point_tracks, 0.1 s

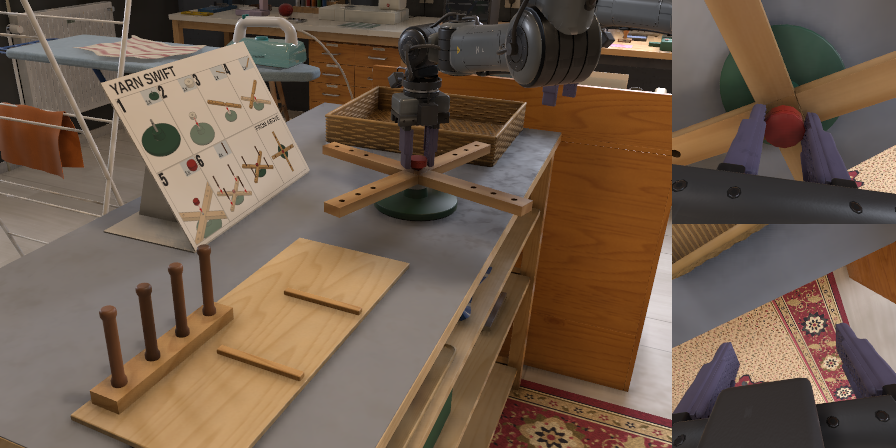R 492 -283 1471, 0 91 42, 65 -32 69, 94. L 151 -120 1244, 0 91 42, 97 -11 23, 35. Base. Camera 503, 0 -91 -42
0: (566.8, 38.6, 1.421)
1: (547.5, 99.3, 1.432)
2: (569.4, 89.8, 1.510)
10: (420.0, 94.9, 1.194)
11: (430.3, 157.5, 1.251)
12: (402.5, 159.9, 1.238)
base: (0.000, 0.000, 0.000)

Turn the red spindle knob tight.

0: (566.8, 38.6, 1.420)
1: (547.4, 99.3, 1.432)
2: (569.3, 89.8, 1.510)
10: (420.0, 94.9, 1.194)
11: (428.1, 157.9, 1.248)
12: (404.7, 159.4, 1.240)
